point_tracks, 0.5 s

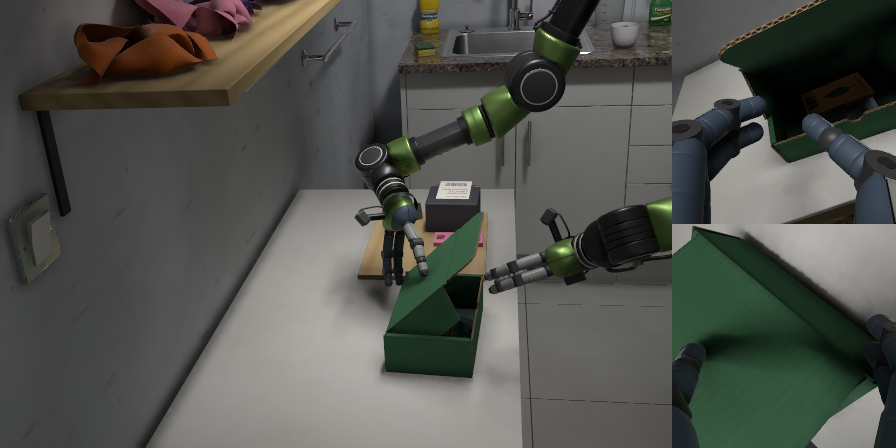R 135 93 1541, 13 98 -15, -31 19 93, 126, tips 0 -72 145, 12 71 147, -12 71 147. L 272 94 1362, -85 34 40, 44 3 90, 29, tips 0 23 146, 12 -22 147, -12 -23 146. Base. Camera 822, -8 -91 -40
0: (397.5, 210.3, 1.559)
1: (422.5, 267.3, 1.473)
2: (392.1, 277.6, 1.609)
3: (0.000, -0.072, 0.145)
4: (0.012, 0.071, 0.147)
5: (-0.012, 0.071, 0.147)
10: (568.6, 256.3, 1.313)
11: (502.7, 279.4, 1.384)
12: (495.1, 280.3, 1.340)
13: (0.000, 0.023, 0.146)
14: (0.012, -0.022, 0.147)
15: (-0.012, -0.023, 0.146)
base: (0.000, 0.000, 0.000)

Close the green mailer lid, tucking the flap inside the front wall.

0: (397.5, 210.6, 1.558)
1: (423.1, 268.0, 1.473)
2: (392.2, 277.7, 1.608)
3: (0.000, -0.072, 0.146)
10: (578.9, 210.7, 1.331)
11: (520.4, 249.6, 1.397)
12: (505.6, 231.4, 1.372)
14: (0.012, -0.023, 0.147)
